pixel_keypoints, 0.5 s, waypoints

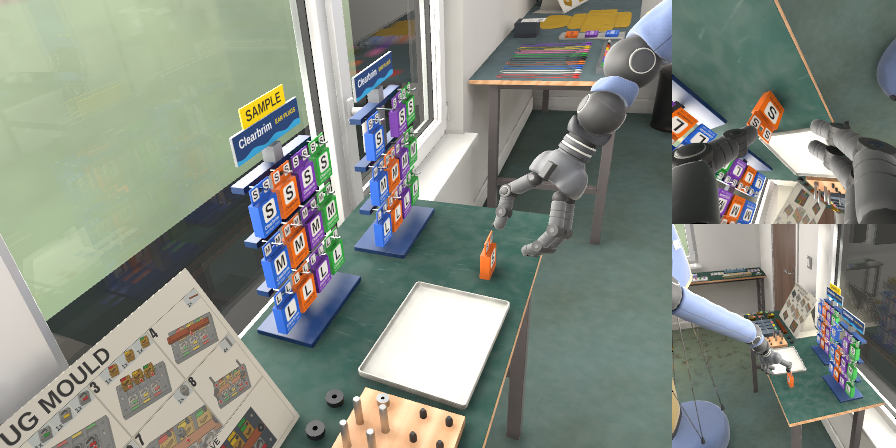R 356 19 1050, -43 82 39, 47 57 -67, 68, tips 0 -46 176, 15 44 178, -15 44 178. Base. Camera 692, -13 -86 -50

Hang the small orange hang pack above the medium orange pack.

R743490506680511515693562506t500500500i500500500m500500500 B500500500
